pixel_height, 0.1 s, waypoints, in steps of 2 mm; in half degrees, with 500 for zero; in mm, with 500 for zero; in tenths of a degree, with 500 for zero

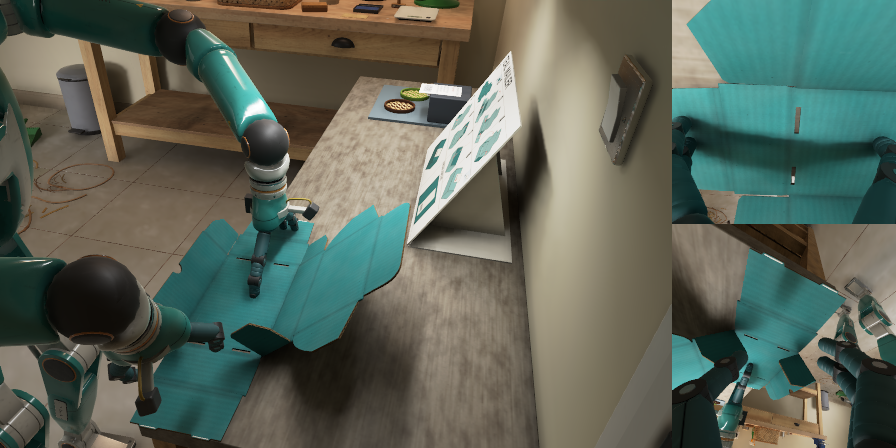R -188 505 438, 3 87 50, -96 17 -23, 77, tips 0 -49 146, 12 45 147, -12 45 147. L -99 583 728, 1 100 1, -22 1 -98, 126, tips 0 98 129, 12 -97 132, -12 -97 132. Base. Camera 1383, 1 57 82, 100 -2 0

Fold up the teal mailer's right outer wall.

R165356441477479491489t500507500i500490499m500490499 L272266392499502501500t500491507i500507505m500509506 B501500500
